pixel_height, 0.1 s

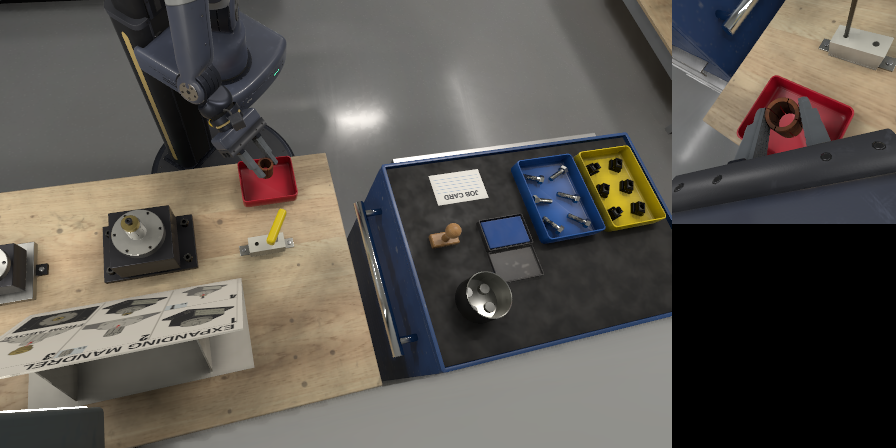R -44 852 484, 61 66 -43, -57 -1 -82, 34. Base. Camera 936, 13 92 38, 99 -14 0

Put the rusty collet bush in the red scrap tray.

R265167077500500500466 B500500500
